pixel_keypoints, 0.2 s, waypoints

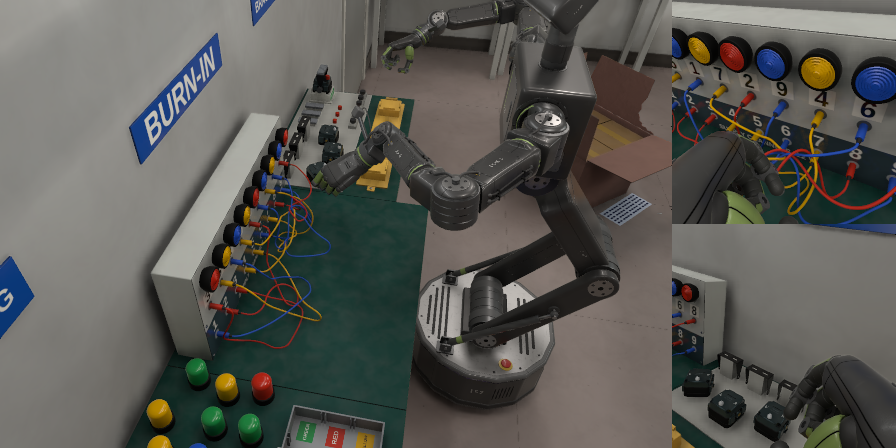R 191 -501 1736, -25 95 17, -95 -20 -24, 10, tips 18 29 106, 18 65 108, 7 43 74, -10 41 66, -21 39 59. L -21 -109 1383, -26 34 91, 84 -39 38, 9, tips 18 -30 106, 17 -65 108, 7 -43 75, -10 -40 66, -21 -39 59. Base. Camera 1030, 1 -74 -67

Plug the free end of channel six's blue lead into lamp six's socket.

R566219500561276501550271500t500500500i500500500m500500500r500499501l501500499 L507412474501441476494442480t500500500i500499500m500500500r500500500l500500499 B500500500
